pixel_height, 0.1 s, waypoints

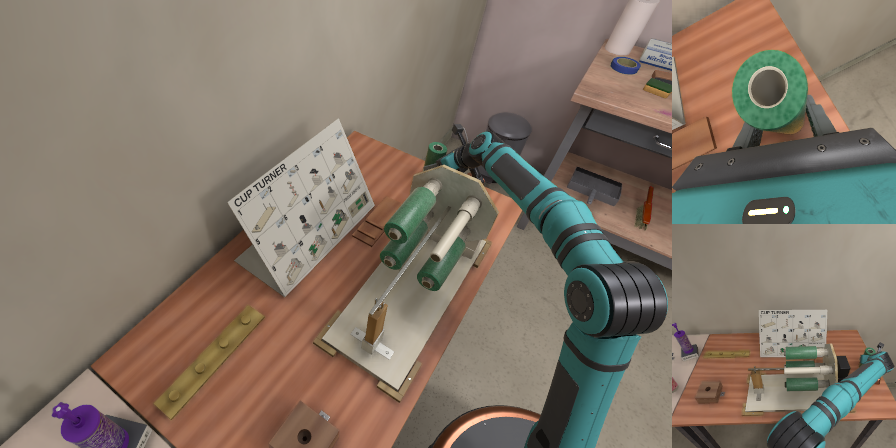R 332 877 1018, -45 71 54, 77 0 64, 54. Base. Camera 948, 1 76 65, 100 -2 0

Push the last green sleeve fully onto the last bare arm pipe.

R434162079500500500499 B500499500
